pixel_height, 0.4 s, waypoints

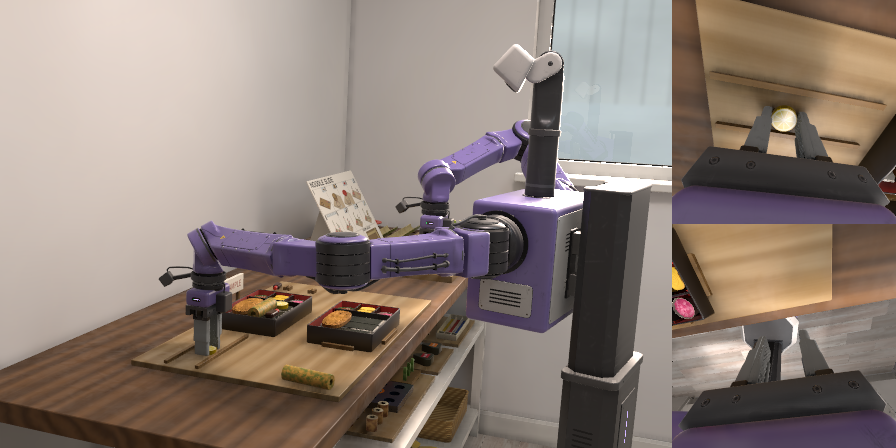R 251 408 1877, 0 100 0, 34 0 94, 42. L -239 515 1510, 0 100 0, 34 0 94, 34. Base. Camera 542, 1 17 99, 100 -4 0

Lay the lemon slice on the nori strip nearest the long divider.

R430262134500499500500 L208336044500500499498 B500500500
